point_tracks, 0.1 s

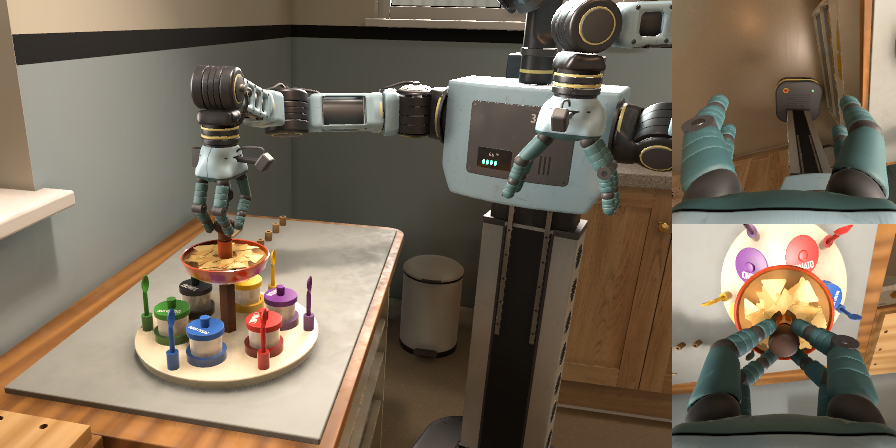R -186 -1 999, -2 94 33, -37 30 -88, 14, tips 19 -15 131, 19 15 131, -19 14 131, -19 -14 131. L 310 -42 829, -2 94 33, -85 -19 49, 112, tips 19 66 131, 19 -66 131, -19 -66 131, -19 66 131. Base. Camera 561, 2 -94 -33
0: (220.0, 151.1, 0.959)
1: (228.2, 219.2, 1.014)
2: (217.4, 225.2, 0.984)
3: (0.019, -0.015, 0.131)
4: (0.019, 0.015, 0.131)
5: (-0.019, 0.014, 0.131)
6: (-0.019, -0.014, 0.131)
10: (572.6, 105.0, 0.789)
11: (512.2, 185.3, 0.861)
12: (611.2, 200.9, 0.797)
13: (0.019, 0.066, 0.131)
14: (0.019, -0.066, 0.131)
15: (-0.019, -0.066, 0.131)
16: (-0.019, 0.066, 0.131)
base: (0.000, 0.000, 0.000)

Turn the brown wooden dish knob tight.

0: (219.7, 151.0, 0.959)
1: (228.1, 219.1, 1.014)
2: (217.0, 225.1, 0.984)
3: (0.019, -0.014, 0.131)
4: (0.019, 0.013, 0.130)
5: (-0.019, 0.010, 0.130)
6: (-0.019, -0.009, 0.130)
10: (572.6, 105.0, 0.789)
11: (512.2, 185.3, 0.861)
12: (611.2, 200.8, 0.797)
